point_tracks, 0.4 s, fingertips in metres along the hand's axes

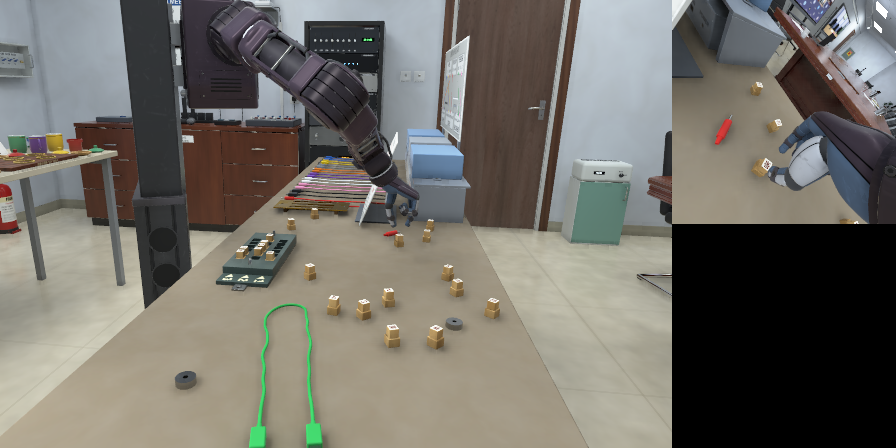R 151 -4 1091, -2 96 28, 96 -6 26, 12, tips 12 22 104, 12 57 105, 5 36 62, -8 34 55, -18 33 50. Base. Camera 359, 1 -96 -28
0: (402.9, 170.2, 1.057)
1: (393.6, 221.6, 1.087)
2: (406.2, 220.8, 1.095)
3 thumb: (0.012, 0.022, 0.104)
4 index: (0.012, 0.057, 0.105)
5 middle: (0.005, 0.036, 0.062)
6 ring: (-0.008, 0.034, 0.055)
7 little: (-0.018, 0.033, 0.050)
base: (0.000, 0.000, 0.000)

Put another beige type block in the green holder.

0: (401.9, 178.7, 1.063)
1: (392.6, 229.6, 1.093)
2: (405.2, 228.7, 1.101)
4 index: (0.012, 0.056, 0.105)
5 middle: (0.005, 0.037, 0.062)
7 little: (-0.017, 0.033, 0.050)
